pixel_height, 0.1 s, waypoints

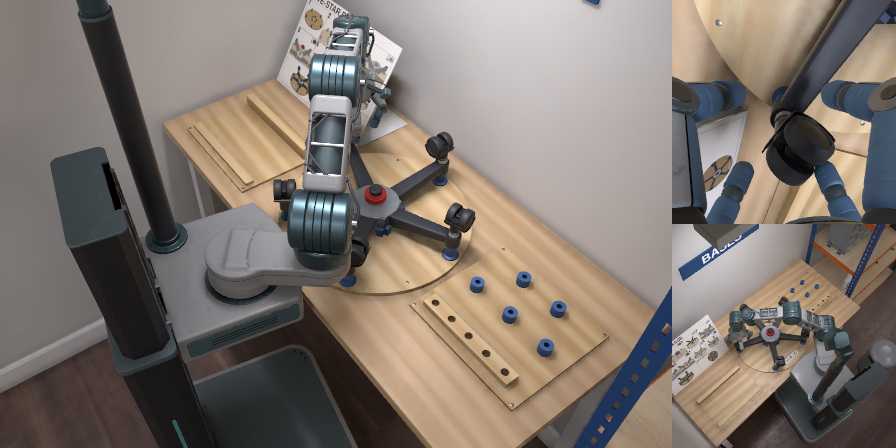R 28 993 1283, 0 100 0, -99 0 -12, 90, tips 0 -55 157, 54 0 157, 0 55 158, -55 0 157. Base. Camera 1130, -1 73 68, 100 1 0

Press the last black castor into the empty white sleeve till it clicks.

R352115164500500500499t500501500i500500500m500498499r500500500 B500500500
